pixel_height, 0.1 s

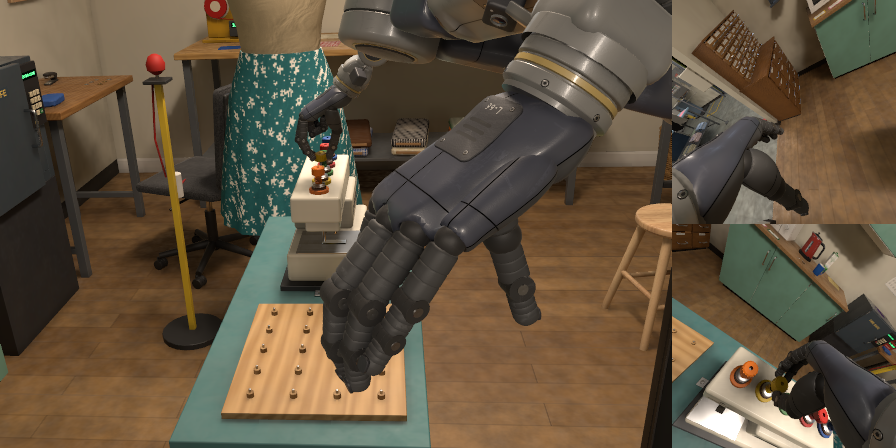R -47 398 1313, 0 100 0, -100 0 8, 18, tips 15 30 124, 24 62 125, 6 63 124, -10 42 56, -22 42 51. L 51 210 337, 0 100 0, 95 0 31, 96, tips 15 12 123, 21 -106 124, 4 -106 125, -13 -107 122, -28 -104 102. Base. Camera 661, -2 39 92, 100 4 0

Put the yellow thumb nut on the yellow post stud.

R320155258500500500485t502516495i498491497m500493497r500500500l500500500 L437325451 B500500500
